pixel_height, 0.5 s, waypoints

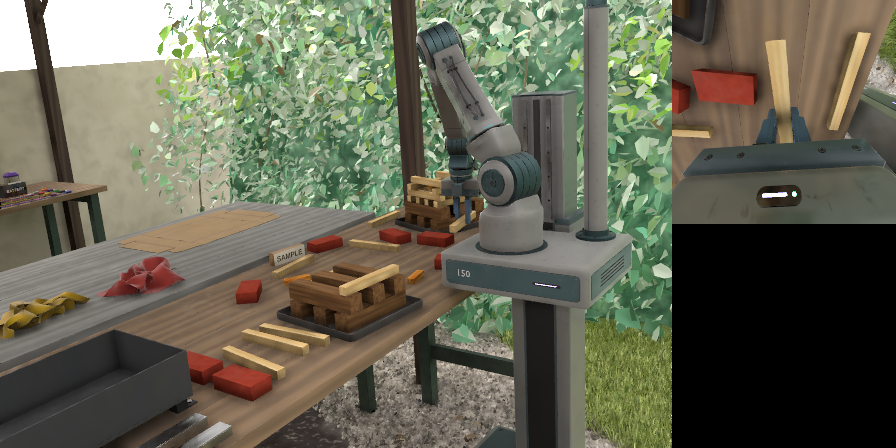R 331 494 1943, -1 100 0, 87 1 -49, 19. Base. Camera 585, -2 24 97, 100 9 0

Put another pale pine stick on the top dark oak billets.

R431210137500430500493 B500500500
